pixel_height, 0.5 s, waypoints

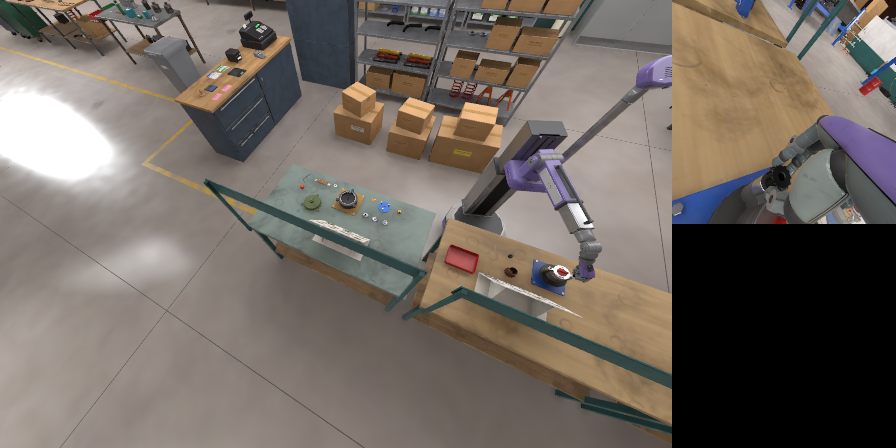R 1356 1481 371, 1 100 1, 22 1 -98, 20, tips 16 30 122, 24 65 123, 6 65 123, -8 28 66, -17 30 58. Base. Camera 1626, -8 88 47, 100 9 0

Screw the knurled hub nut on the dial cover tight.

R576274145500629502485t502517494i498492498m500492497r500500497l501501500 B500500500
